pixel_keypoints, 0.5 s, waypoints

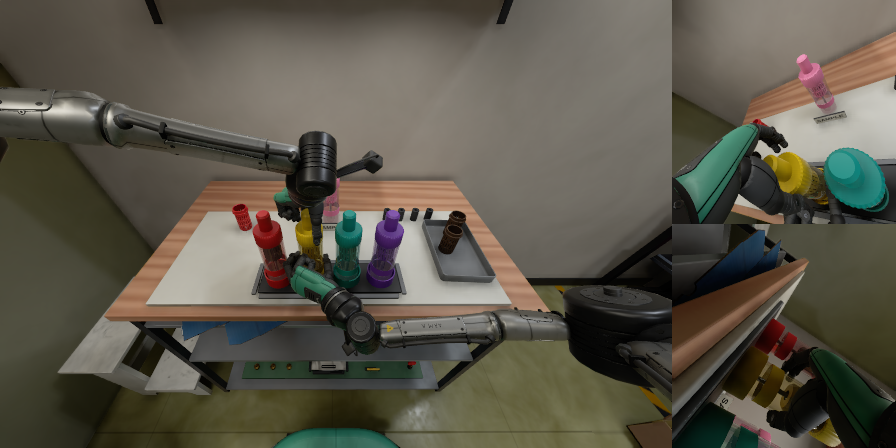R -59 83 542, -1 -58 82, -100 1 0, 49, tips 16 15 124, 24 79 126, 6 79 126, -11 43 56, -22 42 51. L -59 6 484, 0 74 67, 46 59 -66, 70, tips 15 -4 125, 24 -89 125, 6 -89 126, -10 -41 66, -21 -39 59. Base. Head 0 38. Camera 521, 0 -75 -67

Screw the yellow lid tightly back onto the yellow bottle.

R470612498486550500464550501t503543485i498476495m499475492r501499500l500500500 L467429503489511535456495470t500501500i500509500m500509500r500500500l500499499 B500500500
